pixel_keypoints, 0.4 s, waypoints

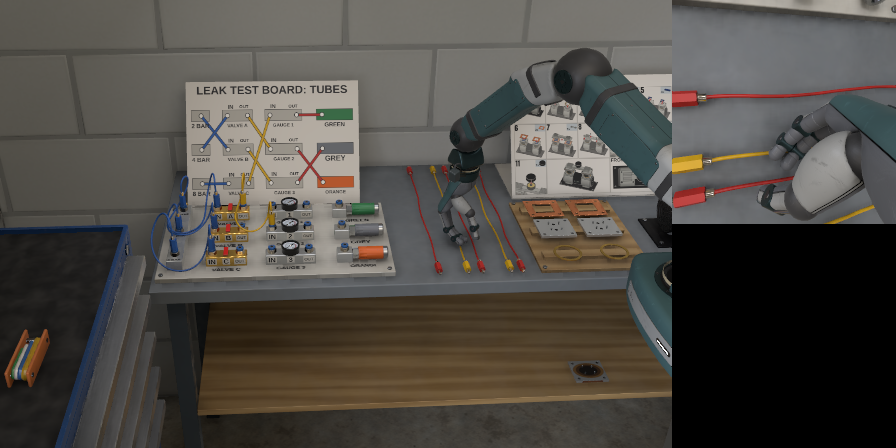R 294 28 1820, 44 90 5, -58 24 78, 26, tips 15 26 124, 24 67 125, 7 67 125. Base. Camera 1797, 0 -86 -52

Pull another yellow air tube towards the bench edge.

R609460489640528488623536491t500500500 B500500500
